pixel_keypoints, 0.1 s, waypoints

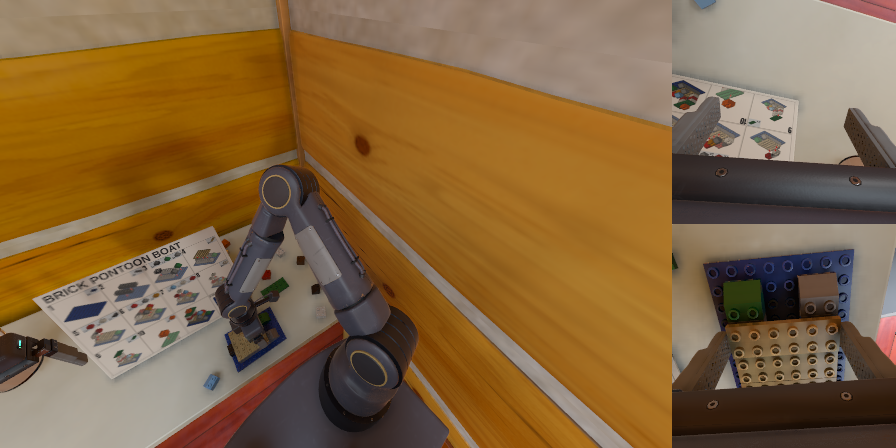R -248 332 705, 0 68 73, 59 59 -55, 95. L -538 289 403, 0 68 73, -74 50 -46, 110. Base. Camera 1524, 0 -68 -73

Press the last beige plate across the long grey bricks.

R411634507415636502428678509 L130718501152786501248696501 B500500500
